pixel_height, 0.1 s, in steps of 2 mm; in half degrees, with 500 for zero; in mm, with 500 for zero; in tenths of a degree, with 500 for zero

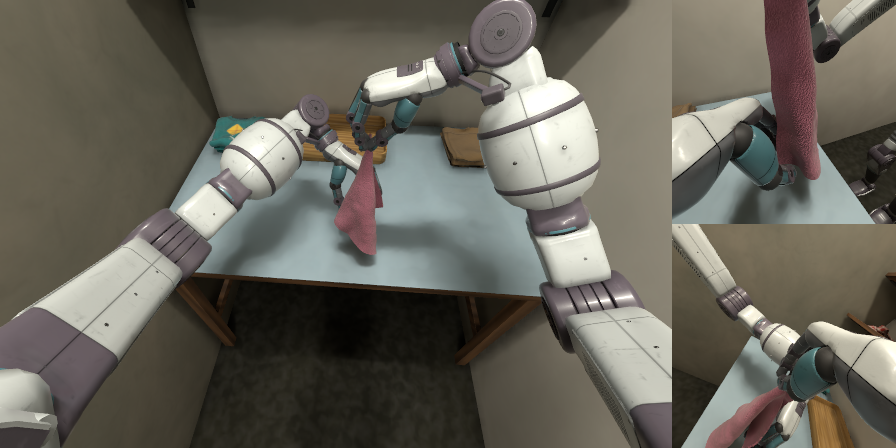R 65 351 486, -25 97 4, -95 -26 16, 0, tips 22 54 150, 30 68 152, 6 68 152. L 48 586 535, 2 88 -48, -99 9 12, 39, tips 22 -28 153, 30 -87 155, 6 -88 155. Base. Camera 1528, 0 78 63, 100 0 0

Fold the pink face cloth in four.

R369141589t501510495i500493497m501497499 L353206471500500500501t500499500i500499500m500500500 B500500500
